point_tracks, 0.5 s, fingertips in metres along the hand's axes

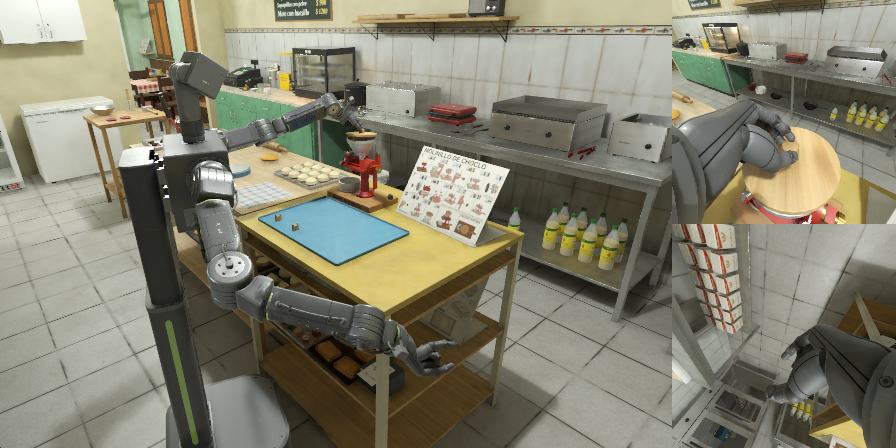R 236 274 919, 98 -10 15, 3 90 43, 27, tips 12 12 105, 12 66 106, 6 37 63, -8 34 55, -18 33 50. L 106 -411 1914, 67 67 32, -3 45 -89, 12, tips 13 -26 104, 21 -49 105, 5 -53 106, -9 -36 47, -18 -35 43. Base. Camera 765, -3 -91 -42
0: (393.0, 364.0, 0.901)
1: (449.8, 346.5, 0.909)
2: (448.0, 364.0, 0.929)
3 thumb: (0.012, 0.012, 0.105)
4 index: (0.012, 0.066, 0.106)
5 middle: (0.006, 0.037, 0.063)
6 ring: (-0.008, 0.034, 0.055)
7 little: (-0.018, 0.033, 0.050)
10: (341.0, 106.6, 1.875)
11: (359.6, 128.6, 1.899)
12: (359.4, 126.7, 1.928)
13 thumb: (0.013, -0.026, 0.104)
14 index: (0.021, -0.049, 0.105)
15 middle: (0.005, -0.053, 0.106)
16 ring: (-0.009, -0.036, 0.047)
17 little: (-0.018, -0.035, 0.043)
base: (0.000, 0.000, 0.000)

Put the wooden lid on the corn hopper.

0: (392.9, 364.1, 0.901)
1: (449.7, 346.4, 0.909)
2: (447.9, 364.0, 0.929)
7 little: (-0.018, 0.033, 0.049)
10: (340.6, 109.9, 1.876)
11: (359.6, 130.7, 1.911)
12: (359.5, 129.2, 1.928)
13 thumb: (0.014, -0.050, 0.095)
14 index: (0.018, -0.038, 0.100)
15 middle: (0.004, -0.036, 0.097)
